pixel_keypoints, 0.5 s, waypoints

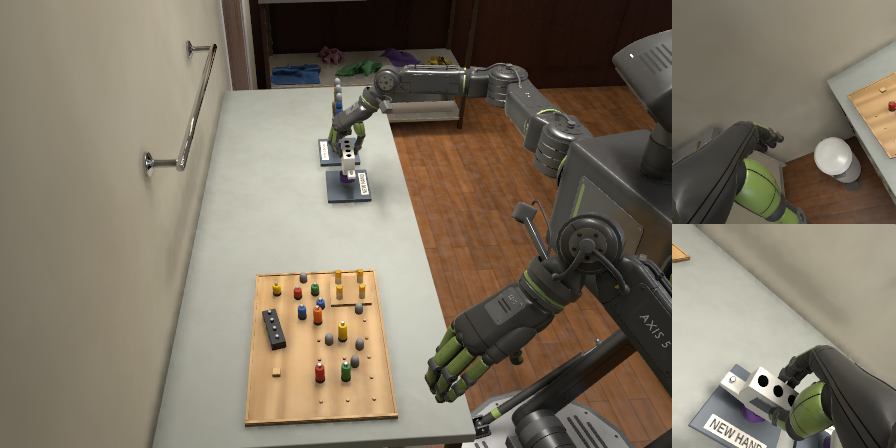R 31 -198 1611, 1 79 61, -100 6 -6, 24, tips 14 27 124, 23 66 125, 5 66 125, -11 42 56, -22 42 51. L 180 185 761, 1 79 61, 96 -18 21, 96, tips 15 12 123, 21 -106 124, 4 -106 125, -13 -107 122, -28 -104 102. Base. Camera 949, -1 -79 -61

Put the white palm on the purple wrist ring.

R511334503515393502506394503t503533487i498482494m500484493r500500500l501500500 L651613500677697500596728500 B500500500
